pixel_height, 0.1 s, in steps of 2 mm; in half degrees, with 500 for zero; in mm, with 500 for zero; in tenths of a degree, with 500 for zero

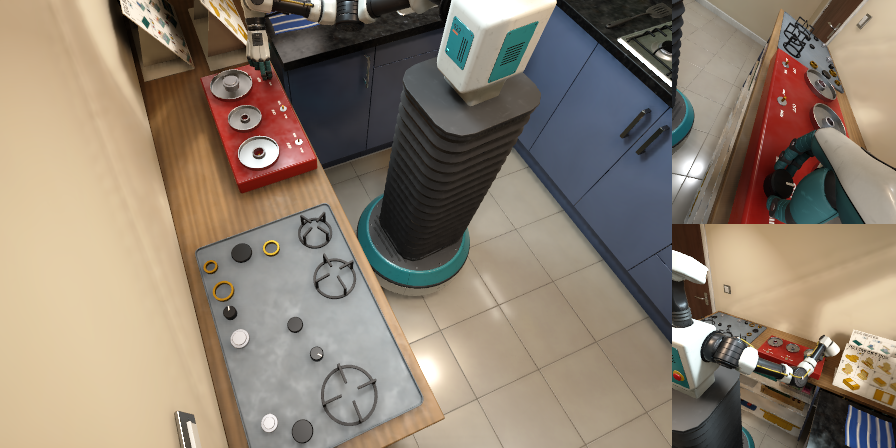R -246 977 1156, 0 100 0, 9 0 -100, 26, tips 15 27 124, 24 68 125, 6 68 125, -10 43 56, -22 42 51. Base. Camera 1975, 0 87 49, 100 0 0

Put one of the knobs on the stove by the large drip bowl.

R266071499500500500504t500497500i500503500m500503500r500500500l500500500 B500500500
